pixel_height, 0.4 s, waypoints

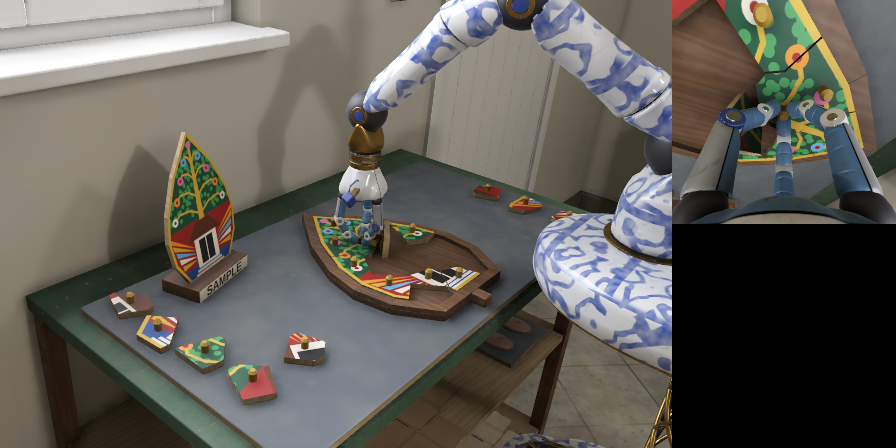R 83 602 1137, 3 100 -1, -65 3 76, 9, tips 0 -14 147, 11 6 146, -10 6 146. Base. Camera 653, 3 45 89, 100 -6 0

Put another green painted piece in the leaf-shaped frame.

R360234054500500500510t500494500i505503500m494504500 B500500500
